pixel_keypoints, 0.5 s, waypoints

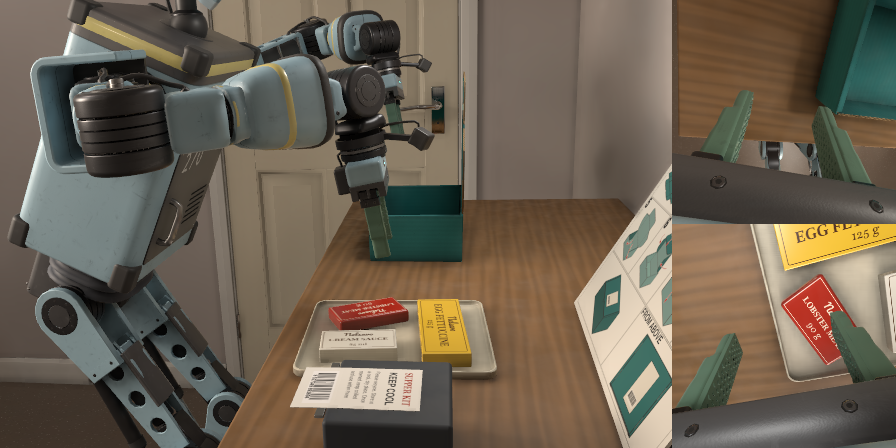R 66 22 984, 22 95 24, -10 26 -96, 73. L 134 -198 1516, 19 98 7, -21 11 -97, 50. Base. Camera 390, -5 -96 -26

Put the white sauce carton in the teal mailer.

R517463353521586368519626354 L550282501558363501562364501 B500500500
